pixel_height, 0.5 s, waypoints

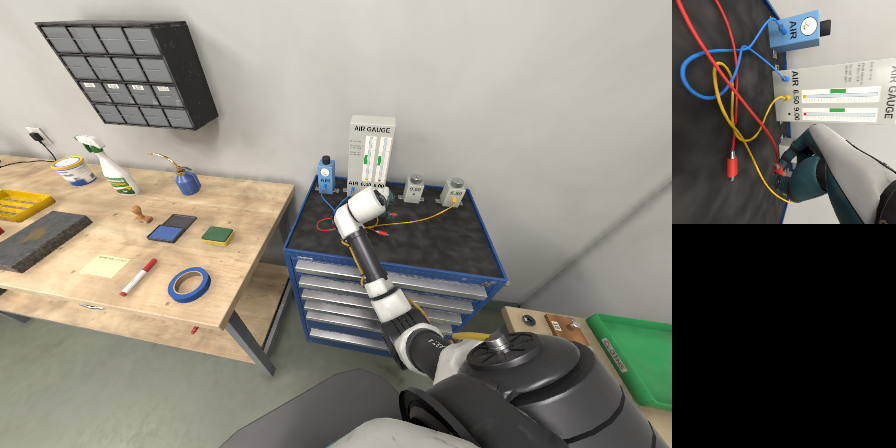R 177 494 558, 67 72 16, -20 -4 98, 2, tips 14 34 125, 16 57 126, 6 45 63, -10 43 57, -22 42 52. Base. Camera 574, 0 70 72, 100 0 0

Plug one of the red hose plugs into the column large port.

R384200091498431499498t502517494i503483493m500500499r500501499l501499499 B500500500
